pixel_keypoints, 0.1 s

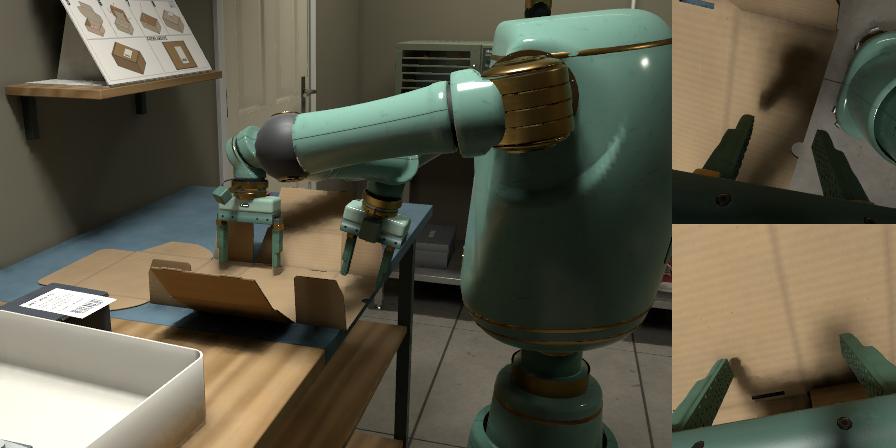R -167 66 1398, -3 98 18, -96 -8 28, 100. L 48 88 1289, -22 92 33, 93 30 -23, 55. Base. Camera 487, 1 -96 -28

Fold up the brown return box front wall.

R415470504442565504386556504 L549502503544602507506575504 B500500500
